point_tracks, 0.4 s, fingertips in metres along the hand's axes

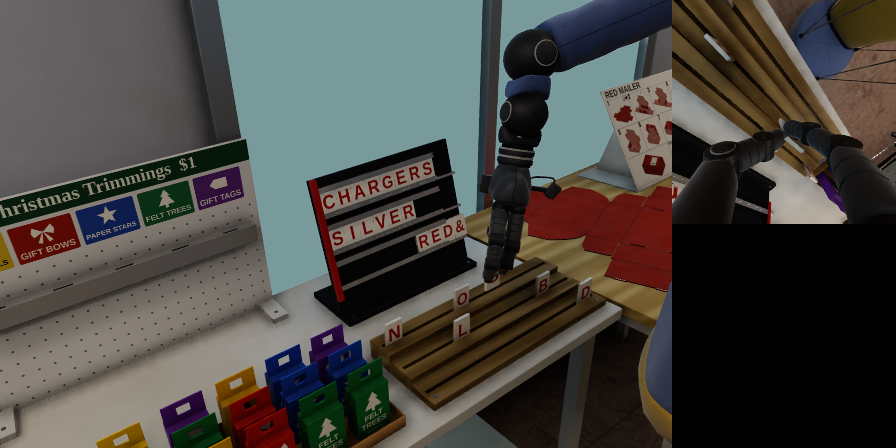R 287 68 955, -12 97 22, -18 20 -96, 22, tips 0 -9 175, 15 8 176, -15 62 178. Camera 627, -9 -90 -43
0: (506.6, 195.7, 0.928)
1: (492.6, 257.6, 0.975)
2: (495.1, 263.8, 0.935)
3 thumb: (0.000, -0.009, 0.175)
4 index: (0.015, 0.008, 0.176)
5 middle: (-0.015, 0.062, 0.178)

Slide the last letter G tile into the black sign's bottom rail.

0: (507.7, 175.7, 1.020)
1: (496.1, 235.2, 1.052)
2: (497.4, 237.3, 1.026)
3 thumb: (0.000, 0.001, 0.171)
4 index: (0.015, -0.009, 0.167)
